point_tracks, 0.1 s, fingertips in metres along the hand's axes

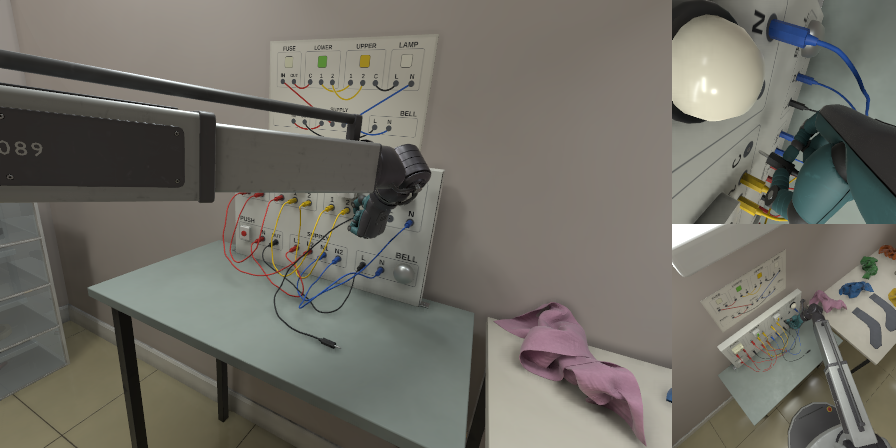R 43 -17 753, -59 -9 80, 19 95 25, 0, tips 19 35 105, 19 59 103, 7 32 73, -8 30 66, -17 31 59. Base. Camera 1191, 8 -95 -29
0: (388.4, 220.3, 0.657)
1: (351.7, 212.2, 0.750)
2: (353.2, 220.0, 0.755)
3 thumb: (0.019, 0.035, 0.105)
4 index: (0.019, 0.059, 0.103)
5 middle: (0.007, 0.032, 0.073)
6 ring: (-0.008, 0.030, 0.066)
7 little: (-0.017, 0.031, 0.059)
base: (0.000, 0.000, 0.000)

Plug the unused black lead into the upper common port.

0: (388.2, 220.2, 0.660)
1: (351.8, 211.8, 0.753)
2: (353.2, 219.7, 0.758)
3 thumb: (0.019, 0.037, 0.103)
4 index: (0.020, 0.055, 0.101)
5 middle: (0.007, 0.032, 0.072)
6 ring: (-0.008, 0.030, 0.064)
7 little: (-0.016, 0.031, 0.059)
